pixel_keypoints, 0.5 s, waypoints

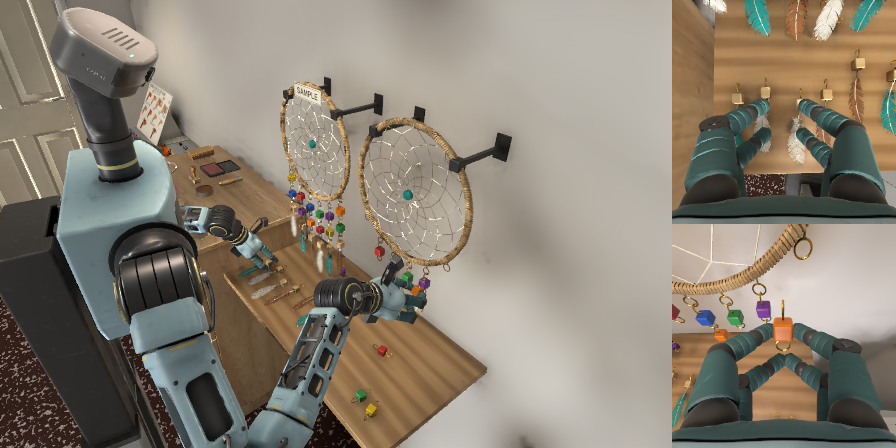R 158 157 859, 69 14 71, 59 44 -67, 14, tips 19 -16 130, 19 14 130, -19 6 127, -19 -4 127. L -212 110 1267, 44 53 72, 57 45 -68, 29, tips 19 23 131, 19 -23 131, -19 -22 131, -19 22 131. Base. Camera 874, -1 -84 -54

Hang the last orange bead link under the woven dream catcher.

R553608483587596475594604486t500517493i500473486m500482490r500517490 L407522500435559498426545503t500500501i500500500m500500500r500500500 B500500500
